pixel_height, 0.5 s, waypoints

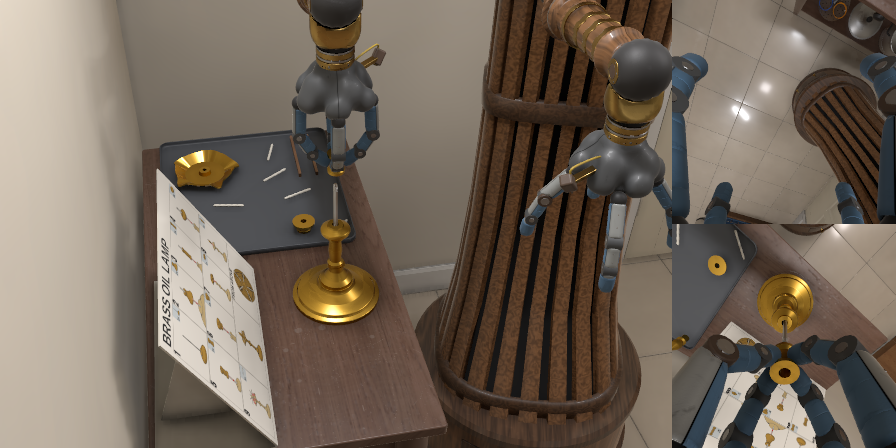R -4 819 1171, -1 100 1, 8 1 -100, 15, tips 0 -18 176, 19 0 176, 0 17 175, -16 -1 176. L 403 845 1006, 0 100 0, -99 0 15, 195, tips 0 110 179, 110 0 179, 0 -110 179, -110 0 179. Base. Camera 1134, 0 63 77, 100 0 0

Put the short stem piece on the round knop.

R334187254499500500486t500512493i482498490m498483490r518502489 L599231289500500500500 B500500500
